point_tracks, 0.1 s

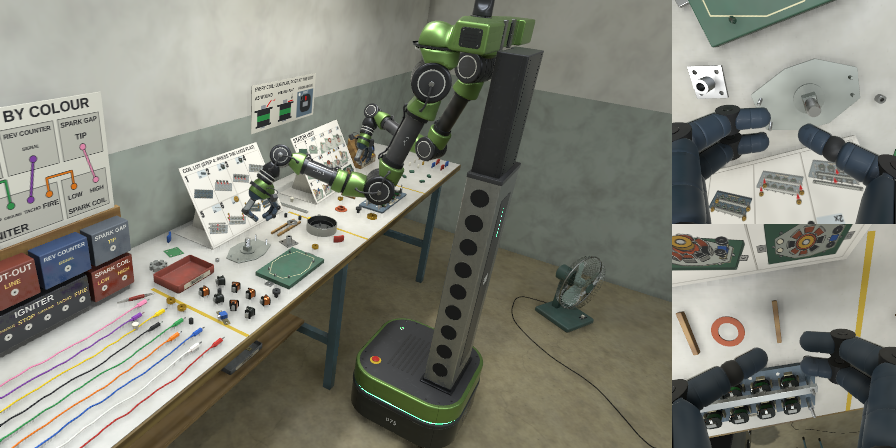R 124 -282 2370, -5 83 56, 52 -45 73, 25, tips 0 -22 129, 12 21 131, -12 20 131. L -259 -12 1752, -8 89 44, -81 20 -55, 22, tips 0 20 129, 12 -19 131, -12 -19 131. Base. Camera 914, 9 -89 -45
0: (363.6, 139.0, 2.304)
1: (359.2, 164.4, 2.354)
2: (363.8, 160.9, 2.387)
3: (0.000, -0.022, 0.129)
4: (0.012, 0.021, 0.131)
5: (-0.012, 0.020, 0.131)
10: (260.7, 187.4, 1.699)
11: (254.6, 220.6, 1.741)
12: (265.4, 218.2, 1.764)
13: (0.000, 0.020, 0.129)
14: (0.012, -0.019, 0.131)
15: (-0.012, -0.019, 0.131)
base: (0.000, 0.000, 0.000)

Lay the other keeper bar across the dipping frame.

0: (363.6, 138.9, 2.303)
1: (359.2, 164.4, 2.354)
2: (363.8, 160.8, 2.387)
5: (-0.012, 0.020, 0.130)
10: (260.7, 187.4, 1.699)
11: (254.6, 220.6, 1.741)
12: (265.3, 218.3, 1.764)
14: (0.012, -0.018, 0.131)
15: (-0.012, -0.018, 0.131)
base: (0.004, 0.061, -0.002)
